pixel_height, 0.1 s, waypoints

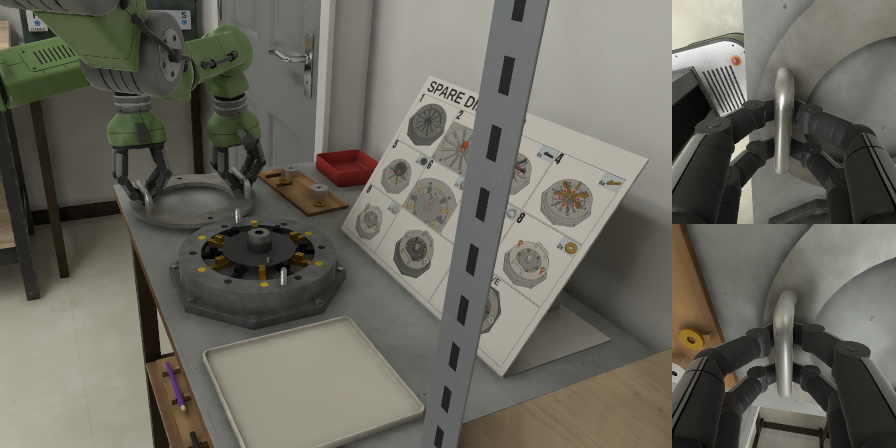R -159 440 1048, 7 98 17, -86 15 -49, 0, tips 18 -5 146, 18 4 145, -18 3 144, -18 -4 144. L -316 440 960, 6 99 -11, 87 0 49, 0, tips 18 5 145, 18 -3 144, -18 -5 146, -18 4 144. Base. Camera 472, 3 44 90, 100 -6 0

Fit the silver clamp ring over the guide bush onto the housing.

R239179035501500500500t500529480i500459467m500464470r500535472 L143193035501501500500t500471480i500536472m500539468r500464472 B500500500
